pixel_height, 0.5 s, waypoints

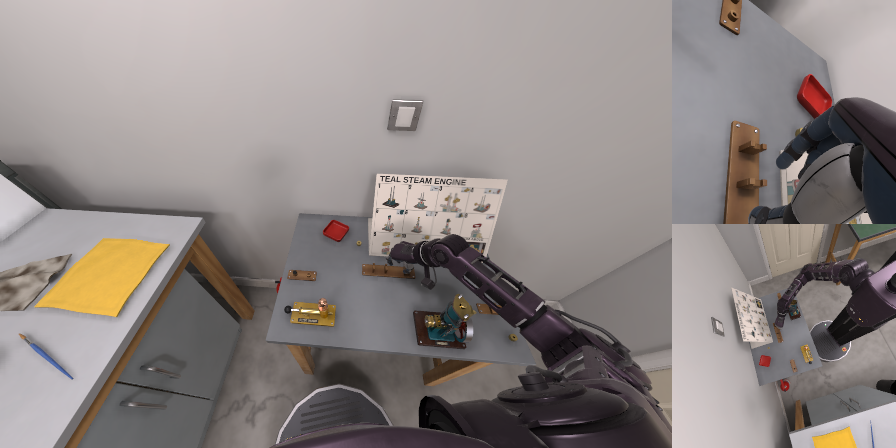R 188 599 357, 9 99 10, -81 1 59, 21, tips 13 15 104, 13 61 106, 5 37 62, -8 34 55, -18 33 50. Base. Camera 711, 0 75 66, 100 0 0

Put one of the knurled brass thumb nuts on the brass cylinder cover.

R360239049517535485496t500503500i500500499m500500501r500500500l499500499 B500500500
